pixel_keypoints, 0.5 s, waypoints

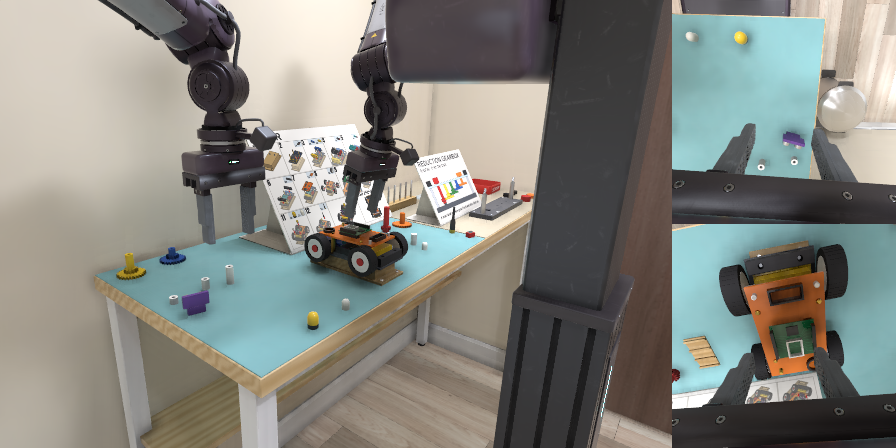R 53 -31 911, -19 89 42, -70 17 -69, 61. L -162 9 666, -1 96 29, -69 21 -69, 58. Base. Camera 364, 1 -96 -29

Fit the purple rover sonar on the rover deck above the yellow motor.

R561343565574426529539427574 L355449573337564582385550558 B500500500
